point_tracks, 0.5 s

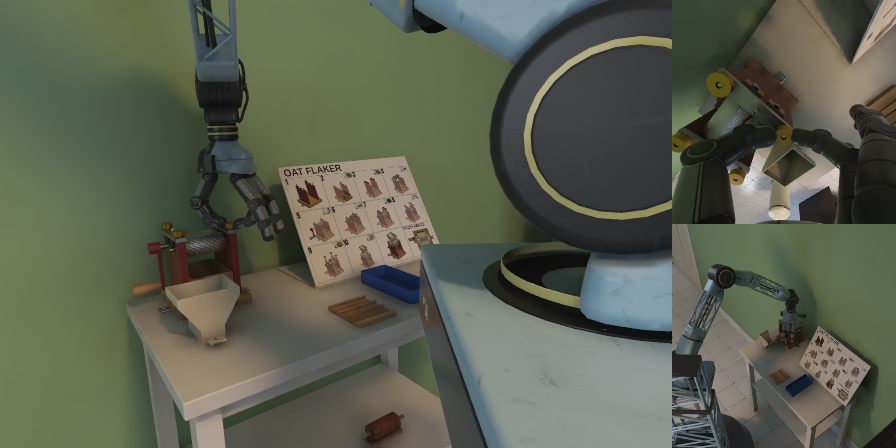R -217 6 898, 3 98 22, 97 3 -26, 16, tips 0 -21 157, 30 94 176, 0 18 159, -30 95 176. Base. Camera 1155, -4 -98 -22
0: (225.0, 167.7, 0.872)
1: (221.9, 225.7, 0.903)
2: (237.8, 226.3, 0.893)
3: (0.000, -0.021, 0.157)
4: (0.030, 0.094, 0.176)
5: (0.000, 0.018, 0.159)
6: (-0.030, 0.095, 0.176)
base: (0.000, 0.000, 0.000)

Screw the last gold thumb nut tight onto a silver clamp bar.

0: (225.0, 167.6, 0.873)
1: (219.7, 226.6, 0.894)
2: (239.7, 225.1, 0.903)
3: (0.000, -0.024, 0.157)
5: (0.000, 0.021, 0.159)
6: (-0.030, 0.094, 0.176)
